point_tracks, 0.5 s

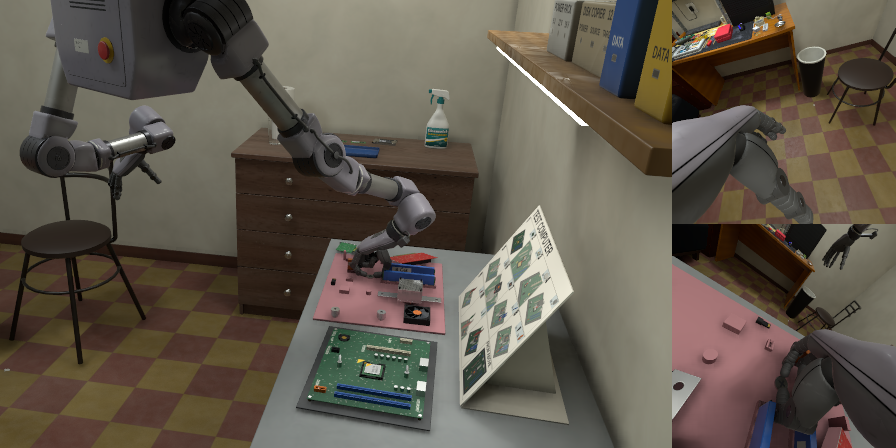R 89 140 1545, -4 92 38, -94 -17 30, 6, tips 15 30 108, 22 59 109, 5 44 69, -11 40 61, -27 37 56. L -581 -113 1727, 18 74 65, 96 -26 3, 96, tips 15 12 123, 26 -105 124, 5 -106 125, -16 -106 122, -40 -102 103. Base. Camera 713, 4 -92 -38
0: (371.9, 234.5, 1.499)
1: (373.6, 277.4, 1.541)
2: (364.0, 275.4, 1.549)
3: (0.015, 0.030, 0.108)
4: (0.022, 0.059, 0.109)
5: (0.005, 0.044, 0.069)
6: (-0.011, 0.040, 0.061)
7: (-0.027, 0.037, 0.056)
10: (120.1, 151.1, 1.650)
11: (156.3, 179.5, 1.729)
12: (117.8, 189.8, 1.726)
13: (0.015, 0.012, 0.123)
14: (0.026, -0.105, 0.124)
15: (0.005, -0.106, 0.125)
16: (-0.016, -0.106, 0.122)
17: (-0.040, -0.102, 0.103)
base: (0.000, 0.000, 0.000)

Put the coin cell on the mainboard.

0: (371.9, 232.3, 1.496)
1: (372.4, 275.0, 1.539)
2: (365.1, 273.5, 1.545)
3: (0.016, 0.034, 0.107)
4: (0.022, 0.056, 0.107)
5: (0.005, 0.045, 0.064)
6: (-0.011, 0.041, 0.058)
7: (-0.027, 0.038, 0.052)
10: (120.1, 151.2, 1.650)
11: (156.3, 179.6, 1.729)
12: (117.8, 189.8, 1.726)
